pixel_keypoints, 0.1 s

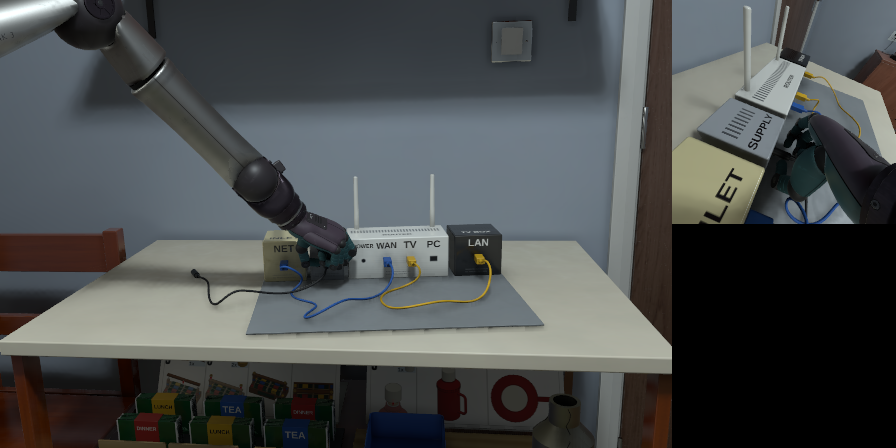R -16 83 1192, 3 82 57, 100 -3 -1, 10, tips 18 29 106, 18 65 108, 7 44 73, -10 41 62, -22 39 57. Base. Camera 386, -3 -97 -23

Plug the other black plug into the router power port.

R485456482480539483494538483t500500500i500500500m500500501r500499502l500501502 B500500500
